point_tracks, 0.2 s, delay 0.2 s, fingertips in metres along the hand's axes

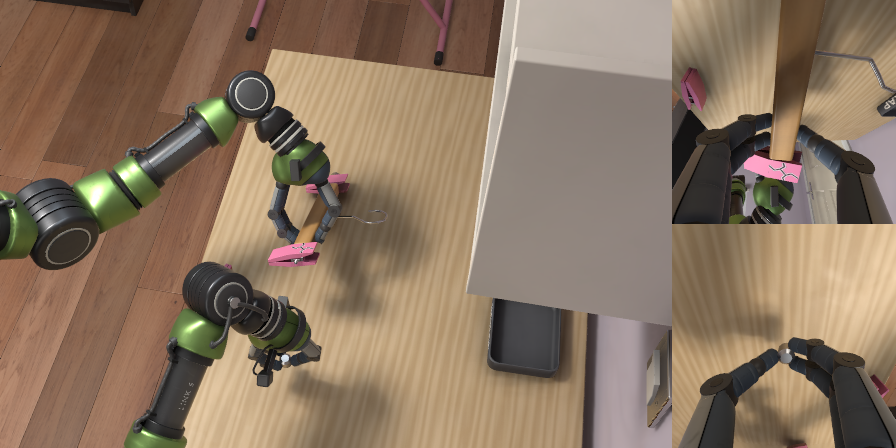R -75 206 1369, 5 48 88, -99 -11 11, 9, tips 0 -14 144, 12 13 146, -12 12 146. L -46 16 1422, 7 94 34, 98 -1 -19, 22, tips 0 20 145, 12 -19 146, -12 -19 146. Base. Camera 1308, -1 -57 -82
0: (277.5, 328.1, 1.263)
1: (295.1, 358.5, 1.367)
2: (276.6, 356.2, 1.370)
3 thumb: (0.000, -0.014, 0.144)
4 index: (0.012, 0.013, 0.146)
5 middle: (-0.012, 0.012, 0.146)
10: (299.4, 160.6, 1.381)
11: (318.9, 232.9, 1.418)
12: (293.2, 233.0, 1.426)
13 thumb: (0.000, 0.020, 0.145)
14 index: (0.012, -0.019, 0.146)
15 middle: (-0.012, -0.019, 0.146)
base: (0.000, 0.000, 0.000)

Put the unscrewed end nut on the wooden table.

0: (281.8, 334.2, 1.297)
1: (292.6, 370.6, 1.395)
2: (280.0, 368.8, 1.397)
3 thumb: (0.000, -0.006, 0.141)
4 index: (0.012, 0.006, 0.143)
5 middle: (-0.012, 0.006, 0.144)
10: (299.3, 160.5, 1.380)
11: (314.2, 232.9, 1.418)
12: (297.5, 233.0, 1.424)
13 thumb: (0.000, 0.000, 0.136)
14 index: (0.012, 0.001, 0.137)
15 middle: (-0.012, -0.002, 0.139)
